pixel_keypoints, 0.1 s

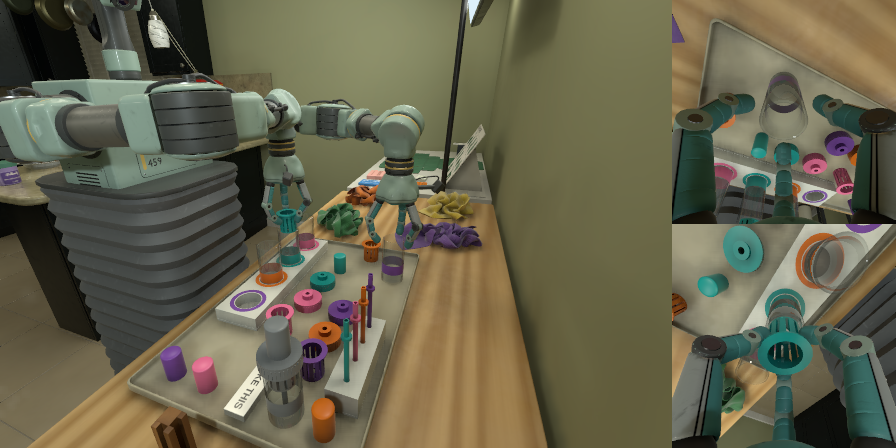R -117 -18 754, 2 92 39, -96 -9 26, 34, tips 0 -24 146, 22 13 146, -22 13 146. L 136 28 720, 2 92 39, 57 31 -76, 66, tips 0 41 146, 36 -21 147, -35 -20 147. Base. Camera 431, -2 -92 -39

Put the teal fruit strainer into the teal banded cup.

R448425509459498511444496506t500510496i486494494m513492494 L560452509572537505544516512t500500500i500500500m500500500 B500500500
